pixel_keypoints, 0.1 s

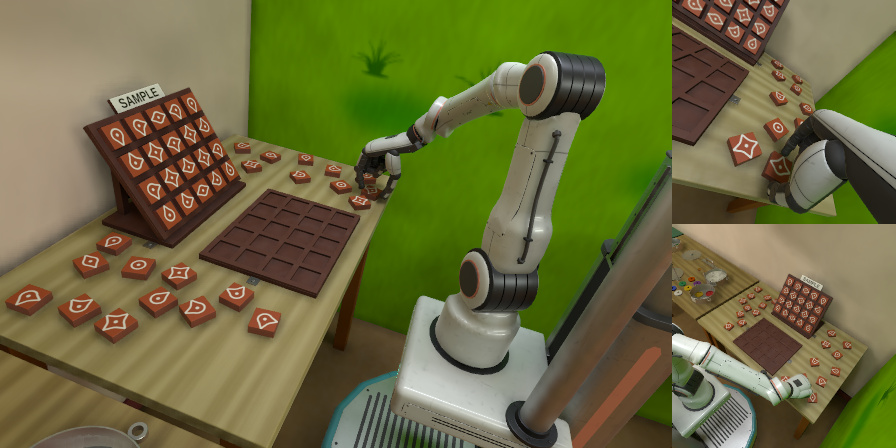R 110 -105 1244, -15 82 56, -84 -41 37, 32, tips 22 30 177, 22 105 178, 9 62 105, -14 57 93, -30 55 84. Base. Camera 602, 14 -83 -55

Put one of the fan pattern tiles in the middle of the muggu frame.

R545390500545451499528439501t500496500i500501500m500500501r500500501l500500500
